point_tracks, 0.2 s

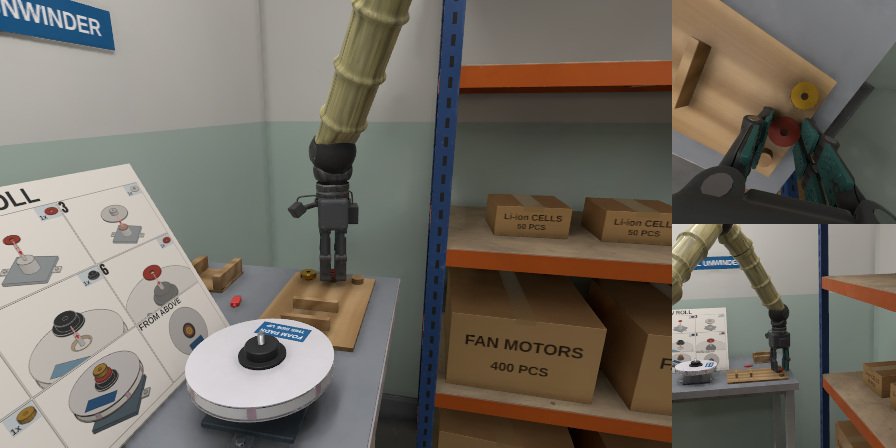R -7 87 807, 0 96 27, -4 -27 96, 37. Base. Camera 347, 0 -96 -28
0: (331.7, 208.3, 0.775)
1: (332.2, 271.8, 0.780)
2: (331.3, 261.1, 0.835)
base: (0.000, 0.000, 0.000)

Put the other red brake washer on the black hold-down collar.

0: (331.6, 196.3, 0.768)
1: (332.0, 259.7, 0.777)
2: (331.2, 251.0, 0.824)
